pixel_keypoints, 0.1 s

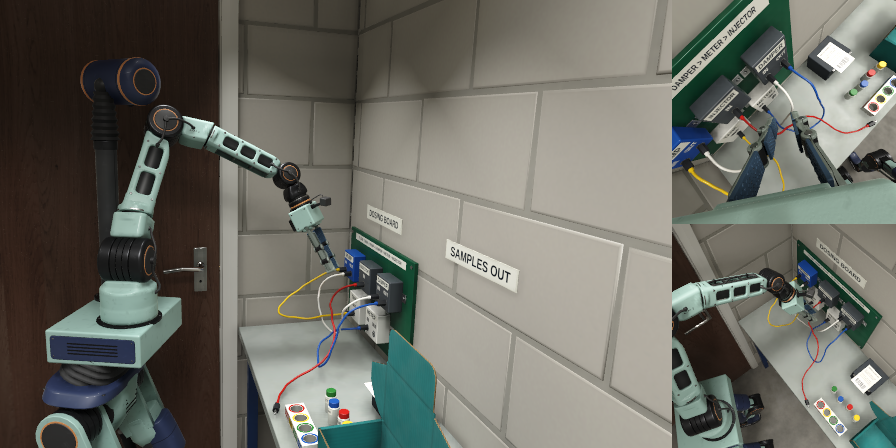R -16 114 1511, 45 89 4, -26 17 -95, 26. Base. Camera 700, 4 -98 -19

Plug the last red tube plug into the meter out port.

R469505485490560479483566480 B500500500
